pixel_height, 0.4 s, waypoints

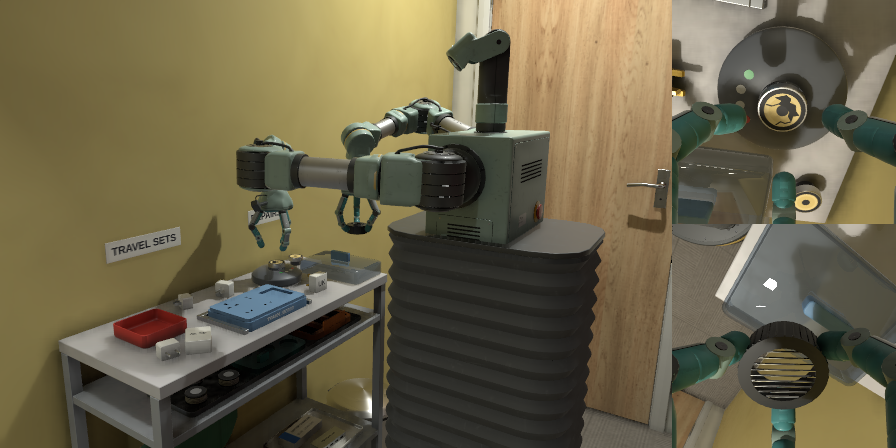R 59 337 1486, 0 100 0, -86 0 51, 51, tips 0 -34 146, 28 16 146, -30 17 146. L -160 365 1407, 0 100 0, -100 0 -8, 58, tips 0 37 146, 32 -18 147, -32 -18 147. Base. Camera 472, 0 22 98, 100 0 0

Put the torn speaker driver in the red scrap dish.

R356225135500500500485t500521492i475485488m526483487 L275261055t500500500i500500500m500500500 B500500500
